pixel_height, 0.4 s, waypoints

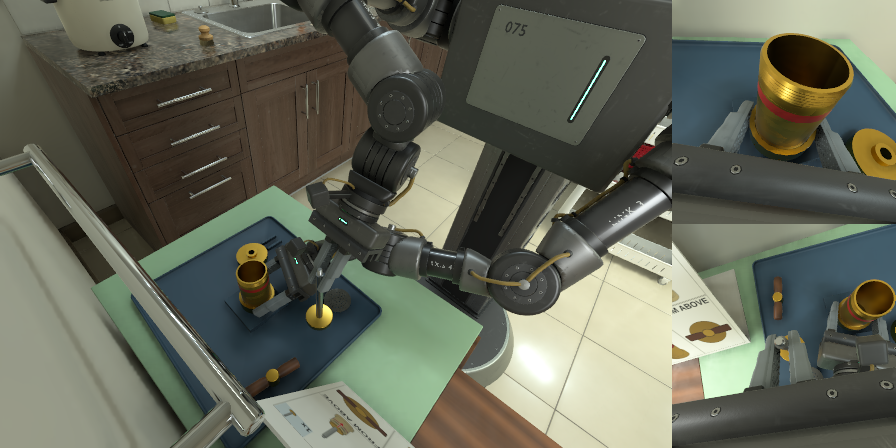R -5 420 301, -41 82 -40, -70 0 71, 11. L -133 559 362, -83 45 -32, -36 0 93, 67. Base. Camera 590, 3 70 71, 100 -4 0

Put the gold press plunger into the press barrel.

R295242232500478499489 L256293031500500500488 B500500500
